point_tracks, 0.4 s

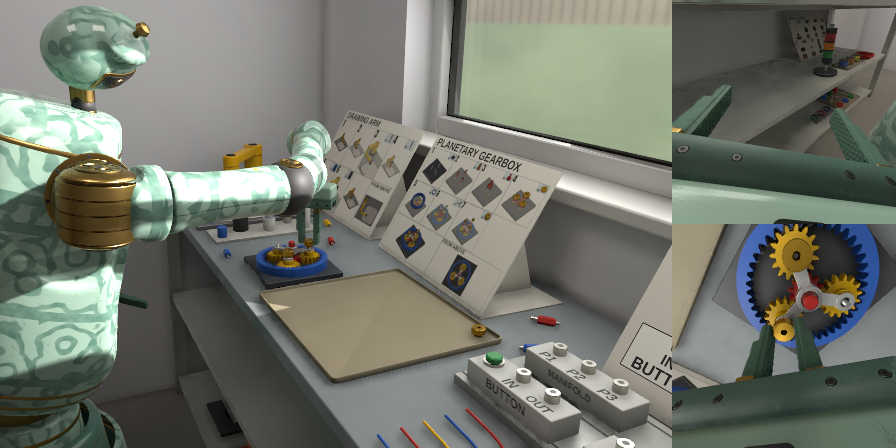R -58 29 1375, -1 95 30, -96 -9 25, 23. L -487 224 1480, 95 17 -28, -33 51 -80, 110. Base. Camera 1276, 1 -95 -30
0: (308.0, 182.9, 1.339)
1: (317.7, 237.5, 1.370)
2: (299.0, 235.7, 1.380)
10: (83.9, 308.0, 1.513)
11: (109.8, 336.8, 1.428)
12: (142.6, 301.8, 1.532)
base: (0.000, 0.000, 0.000)

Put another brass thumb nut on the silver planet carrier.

0: (308.2, 183.7, 1.338)
1: (320.8, 238.7, 1.367)
2: (296.2, 236.0, 1.383)
10: (84.0, 308.0, 1.513)
11: (109.9, 336.8, 1.428)
12: (142.6, 301.9, 1.532)
